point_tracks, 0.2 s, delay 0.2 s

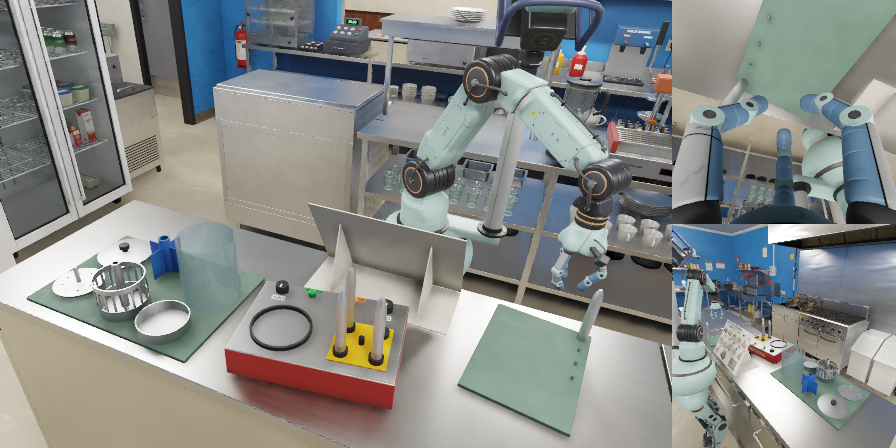R 528 127 1071, -4 86 50, -84 -30 46, 40, tips 0 -27 147, 25 13 147, -24 14 147. Base. Camera 852, 3 -86 -50
0: (583.9, 234.2, 1.010)
1: (582.1, 284.0, 1.057)
2: (554.1, 274.6, 1.084)
3: (0.000, -0.027, 0.147)
4: (0.025, 0.013, 0.147)
5: (-0.024, 0.014, 0.147)
base: (0.000, 0.000, 0.000)

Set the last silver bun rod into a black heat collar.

0: (615.4, 236.1, 1.042)
1: (612.4, 283.6, 1.092)
2: (584.3, 275.7, 1.115)
3: (0.000, -0.027, 0.146)
4: (0.024, 0.013, 0.147)
